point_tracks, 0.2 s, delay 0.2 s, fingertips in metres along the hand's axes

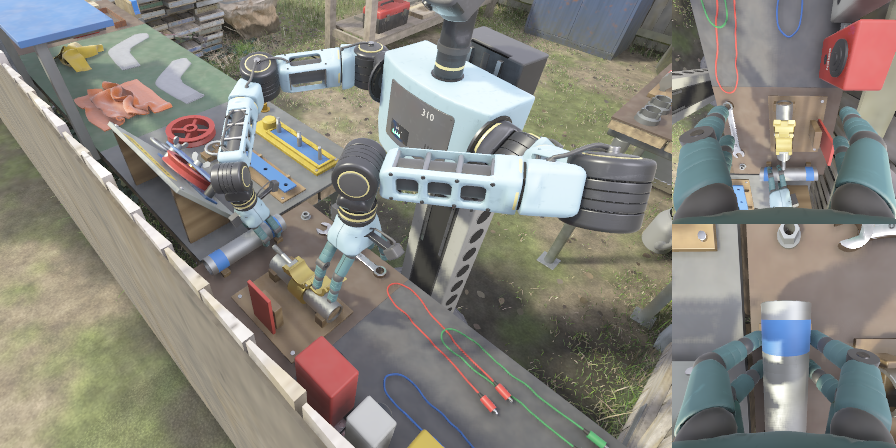R -184 20 1060, 17 53 83, 69 53 -49, 41, tips 19 -26 130, 19 31 131, -19 28 131, -19 -25 131. L 29 78 731, -2 69 72, -72 49 -49, 112, tips 19 66 131, 19 -66 131, -19 -66 131, -19 66 131. Base. Camera 809, 2 -70 -72
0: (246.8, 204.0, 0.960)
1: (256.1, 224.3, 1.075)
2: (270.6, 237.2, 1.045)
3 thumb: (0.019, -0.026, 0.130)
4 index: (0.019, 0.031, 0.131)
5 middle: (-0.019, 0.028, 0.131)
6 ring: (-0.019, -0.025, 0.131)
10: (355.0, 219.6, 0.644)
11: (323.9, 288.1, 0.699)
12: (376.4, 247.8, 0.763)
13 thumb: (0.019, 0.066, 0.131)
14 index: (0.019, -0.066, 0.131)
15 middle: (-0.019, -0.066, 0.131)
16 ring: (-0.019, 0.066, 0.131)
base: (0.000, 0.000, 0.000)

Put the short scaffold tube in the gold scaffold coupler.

0: (246.9, 197.5, 0.947)
1: (257.1, 221.0, 1.057)
2: (268.2, 230.8, 1.035)
3 thumb: (0.019, 0.001, 0.119)
4 index: (0.019, -0.011, 0.111)
5 middle: (-0.019, -0.012, 0.112)
6 ring: (-0.019, 0.016, 0.108)
10: (355.6, 219.6, 0.645)
11: (324.3, 288.1, 0.699)
12: (376.8, 247.8, 0.763)
